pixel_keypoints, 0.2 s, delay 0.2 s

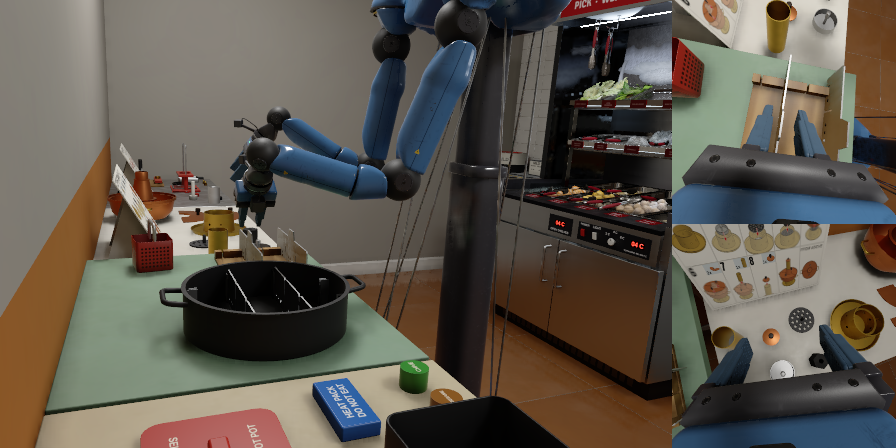R -322 -164 1695, -65 73 21, -18 -41 89, 94. L -220 -10 1353, -25 66 71, 93 -3 35, 32. Base. Camera 1210, 4 -98 -21

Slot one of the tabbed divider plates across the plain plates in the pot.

R422379500 L420453502424501502404502502 B500500500
